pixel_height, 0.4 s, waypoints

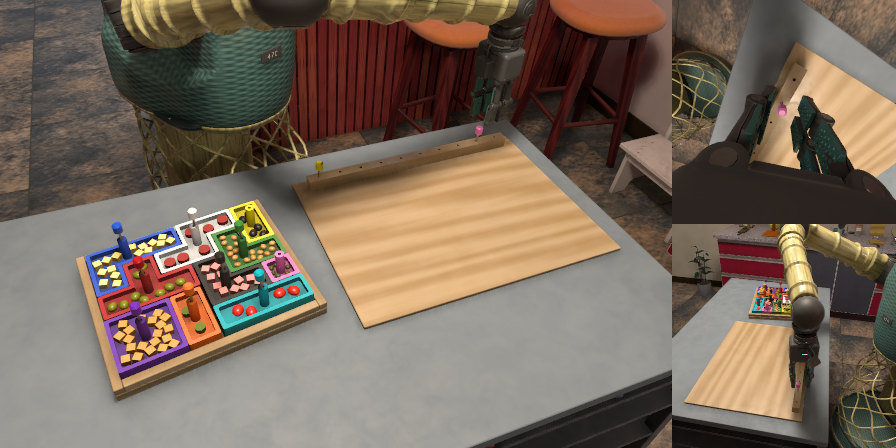R 334 642 1034, 1 100 1, 53 1 -85, 32. Base. Camera 748, 1 69 73, 100 -2 0

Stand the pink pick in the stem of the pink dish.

R484122075500500499500 B500500500
